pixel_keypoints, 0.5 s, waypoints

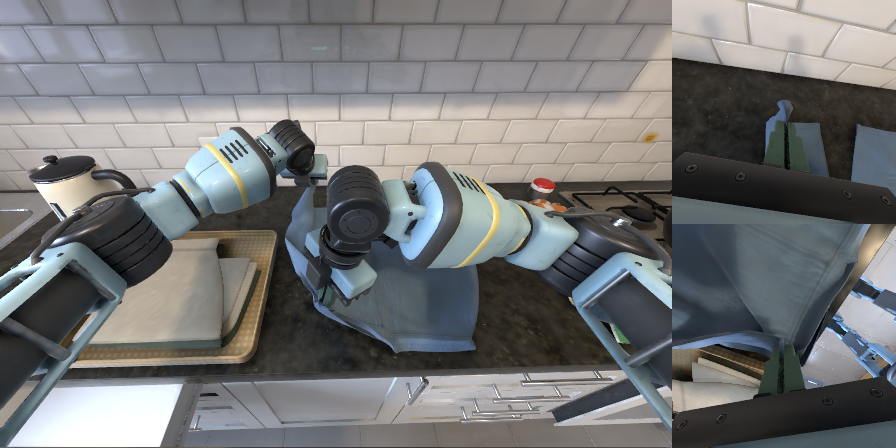R -16 128 428, -19 73 66, 59 62 -51, 4. L -69 -122 680, 9 15 99, 99 5 -9, 3. Base. Head 0 42. Camera 1412, 0 -74 -67

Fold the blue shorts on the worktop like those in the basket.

R514540495490602484495616488 L479393465488422473482422471 B500500500
